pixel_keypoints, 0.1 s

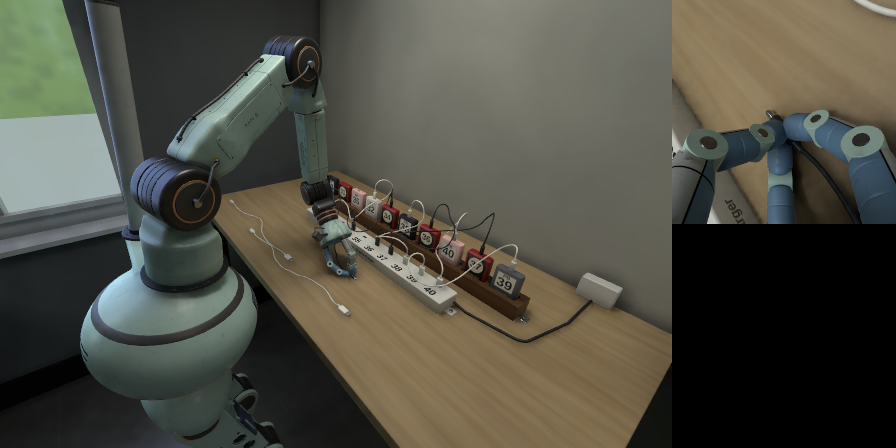R 39 132 897, 39 91 -16, -43 33 84, 2, tips 0 -6 145, 10 2 145, -11 3 145. Base. Camera 556, 3 -88 -48

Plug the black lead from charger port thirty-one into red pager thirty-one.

R496506496514564500512566492t500511494i482493488m519493488
